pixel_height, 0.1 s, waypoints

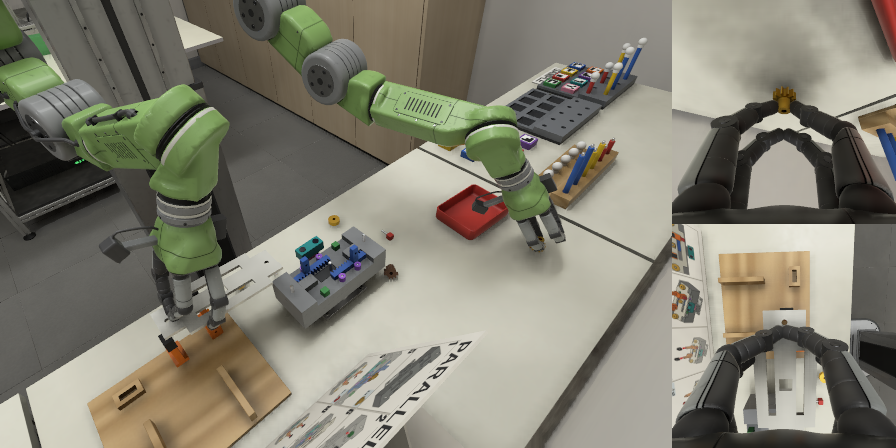R -234 436 300, -25 94 -22, -66 0 75, 0, tips 18 -6 144, 18 4 145, -18 46 147, -18 -44 146. L 373 536 500, 57 81 -14, 24 0 97, 10, tips 18 12 146, 18 -13 146, -18 -6 145, -18 6 146. Base. Camera 582, -4 69 72, 100 6 0

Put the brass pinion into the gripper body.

R184305146499499500500t500518489i500474483m500464493r500536492 L525243046500500500490t500492497i500514494m500511495r500489495 B501500499
